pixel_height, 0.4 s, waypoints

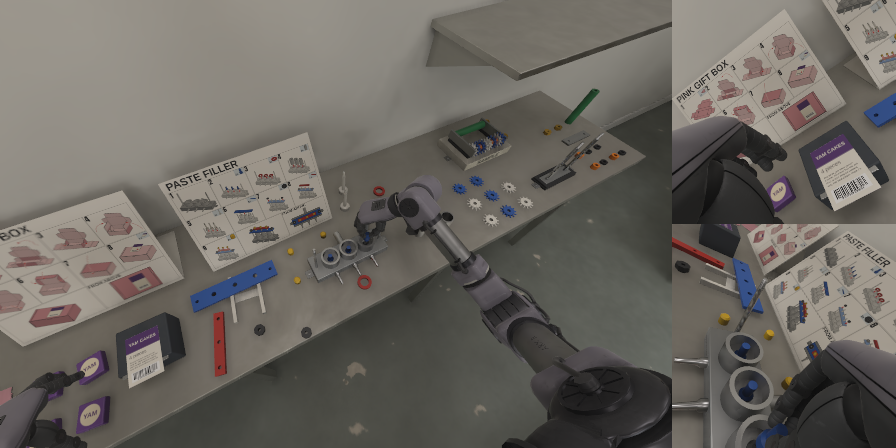R 94 679 392, -5 100 -4, -98 -4 18, 4, tips 15 35 124, 21 55 125, 5 54 125, -12 43 56, -28 40 50. L -455 560 -34, 0 100 0, 56 0 -83, 96, tips 15 12 123, 26 -105 124, 5 -106 125, -16 -106 122, -40 -102 103. Base. Head -34 58. Camera 776, 0 85 53, 100 0 0

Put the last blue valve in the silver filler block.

R366236075499500500496t502512496i499492497m500496498r500500500l500499500 L073411216
